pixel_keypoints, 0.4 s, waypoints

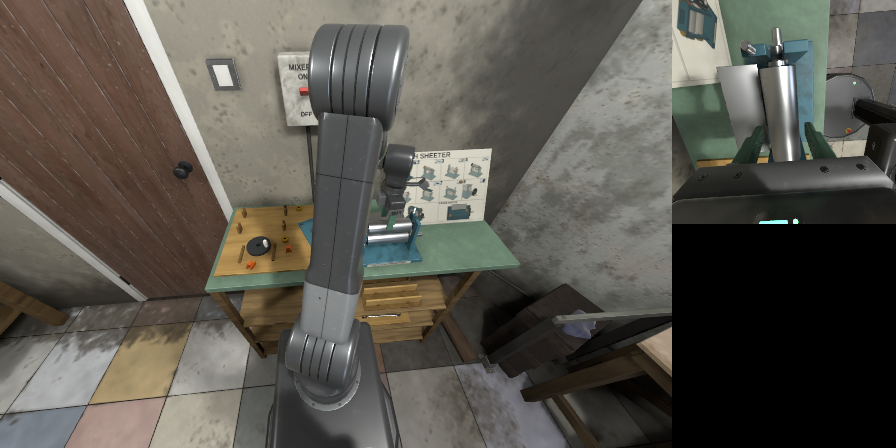R 172 -13 759, 0 71 70, 11 70 -71, 58. Base. Head -5 44. Camera 684, 0 -71 -70

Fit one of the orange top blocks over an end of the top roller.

R542430446536464459538491445 B500500500
